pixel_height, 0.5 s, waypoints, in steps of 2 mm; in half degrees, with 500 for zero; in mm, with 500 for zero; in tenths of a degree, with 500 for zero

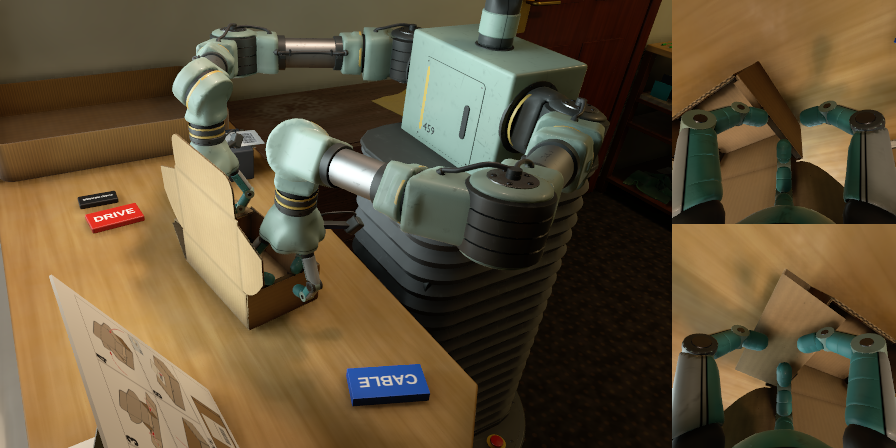R -183 573 868, 4 100 -6, 62 -7 -78, 35, tips 0 -28 132, 21 12 130, -21 12 130. L -39 569 687, -6 100 6, 62 8 -78, 40, tips 0 28 132, 24 -14 133, -24 -14 133. Base. Camera 1482, 4 55 83, 100 -6 0

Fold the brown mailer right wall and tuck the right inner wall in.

R215221449501500500512t500500501i507504506m491503506 L288288450499500498514i513493508m493498505 B500500500
